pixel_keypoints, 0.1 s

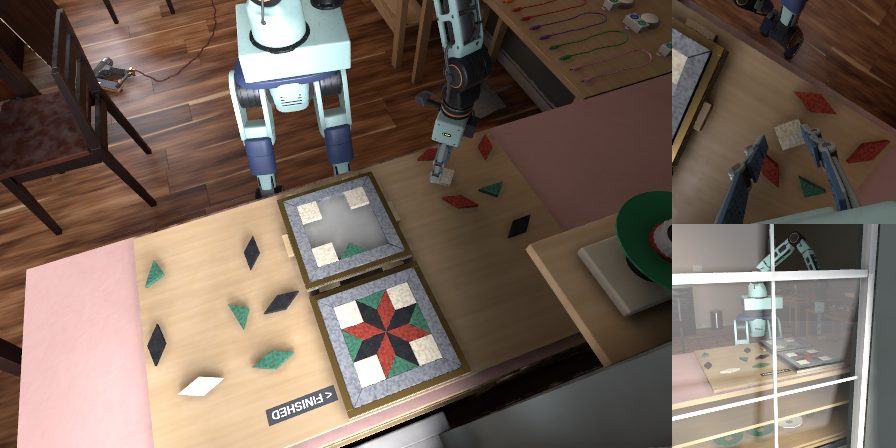R 258 -146 1007, 4 51 86, 42 -79 45, 59. Base. Camera 870, -4 -51 -86

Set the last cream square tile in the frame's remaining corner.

R616361510604430508612394509 B500500500
